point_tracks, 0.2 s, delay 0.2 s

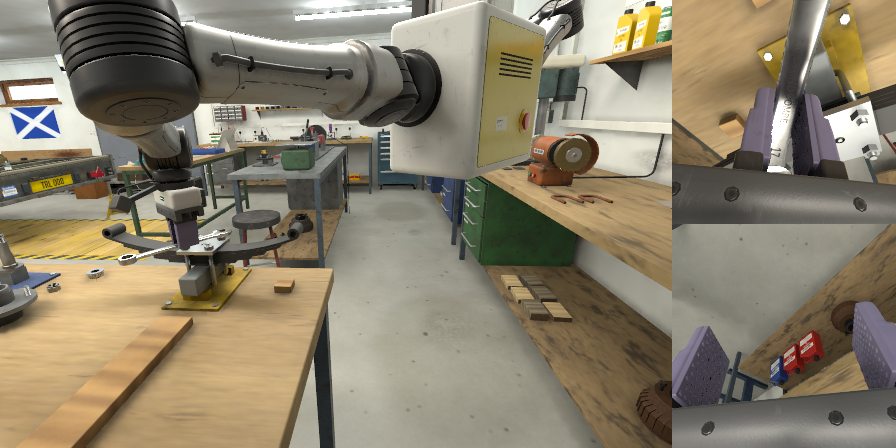R 383 -343 1180, 4 95 30, 72 -24 65, 94. L -296 29 664, 4 95 31, -72 -19 67, 18. Base. Camera 383, -4 -95 -30
0: (447.0, 87.4, 1.143)
1: (436.3, 125.3, 1.143)
2: (453.0, 123.7, 1.217)
10: (172.8, 177.0, 0.627)
11: (180.2, 235.7, 0.677)
12: (188.3, 239.9, 0.652)
base: (0.000, 0.000, 0.000)

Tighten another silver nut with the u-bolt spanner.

0: (447.0, 87.5, 1.144)
1: (436.2, 125.3, 1.143)
2: (452.9, 123.7, 1.217)
10: (163.7, 185.6, 0.609)
11: (172.1, 246.9, 0.650)
12: (179.5, 248.3, 0.642)
